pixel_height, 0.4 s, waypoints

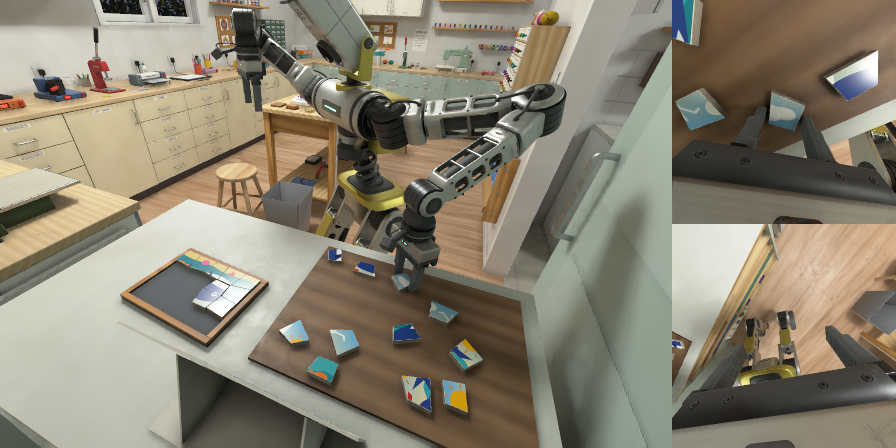R -250 214 989, 0 100 0, -46 0 89, 110. L 181 483 515, 0 100 0, -41 0 91, 50. Base. Camera 510, 2 55 83, 100 -4 0

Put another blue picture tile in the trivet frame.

R252102296 L405275030500499500485 B500500500
